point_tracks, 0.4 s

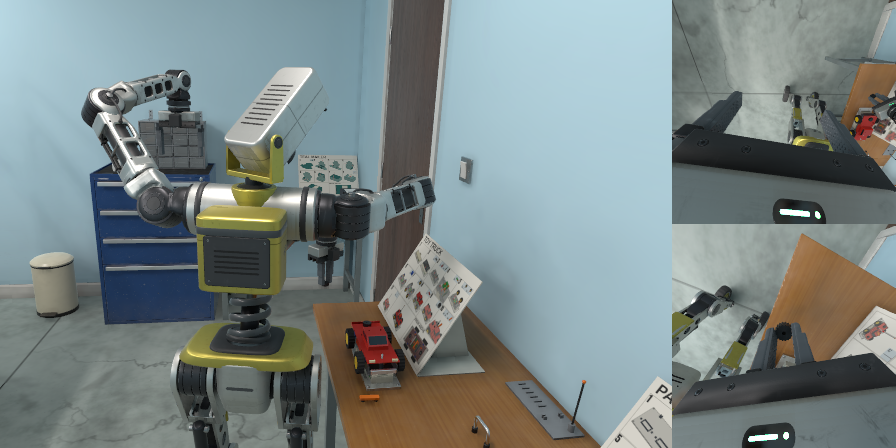R -34 176 1510, -4 96 28, 70 -17 69, 22. L -474 -222 1472, -4 96 27, 100 5 -5, 110. Base. Camera 721, 4 -96 -27
0: (325.3, 242.6, 1.477)
1: (319.3, 280.5, 1.495)
2: (328.9, 277.2, 1.524)
10: (178.2, 110.3, 1.440)
11: (201.1, 151.5, 1.469)
12: (159.4, 149.5, 1.475)
base: (0.000, 0.000, 0.000)

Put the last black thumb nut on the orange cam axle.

0: (325.5, 242.6, 1.477)
1: (322.0, 279.7, 1.503)
2: (326.6, 278.1, 1.517)
10: (178.2, 110.3, 1.439)
11: (201.1, 151.4, 1.469)
12: (159.4, 149.5, 1.475)
base: (-0.004, 0.000, -0.023)
